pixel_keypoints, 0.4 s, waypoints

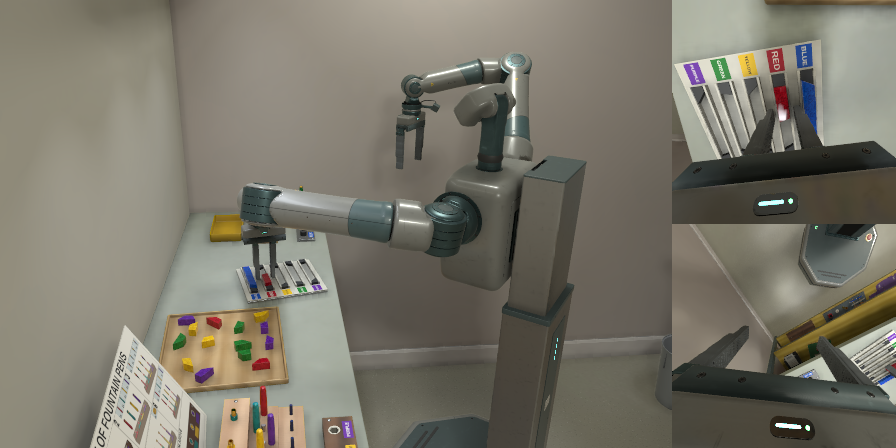R 257 -222 2093, 0 93 37, -56 31 -77, 128. L -222 158 1866, -1 93 38, -95 11 -28, 36. Base. Camera 886, 0 -93 -38

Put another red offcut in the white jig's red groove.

R573354500581398500562412500 L426512493419567493437564493 B500500500
